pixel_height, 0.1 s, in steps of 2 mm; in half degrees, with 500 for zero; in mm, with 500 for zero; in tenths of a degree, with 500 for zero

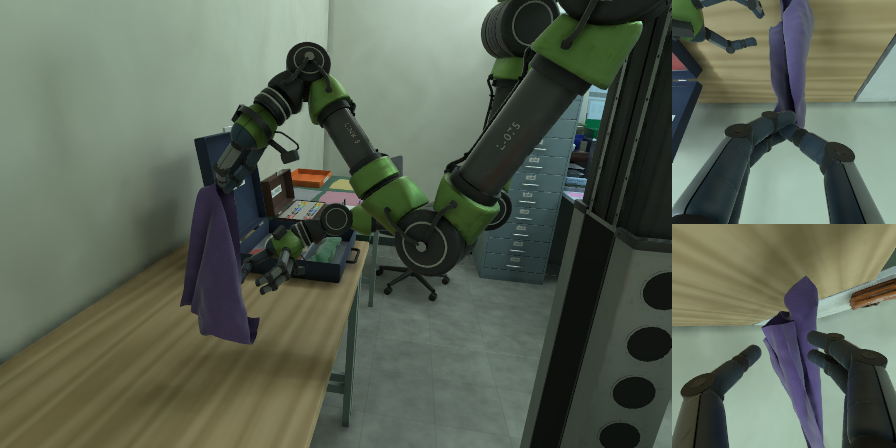R -156 394 796, -51 41 -76, 78 -15 -60, 50, tips 0 -34 145, 12 33 147, -12 33 146. L -187 168 722, -52 84 19, -33 0 -94, 0, tips 0 2 142, 12 4 144, -12 -2 146. Base. Camera 1356, 1 31 95, 100 -5 0

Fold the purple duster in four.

R250281481500500500490t500505500i500495500m500495500 L224181594t500477485i500518489m500522486 B500500500
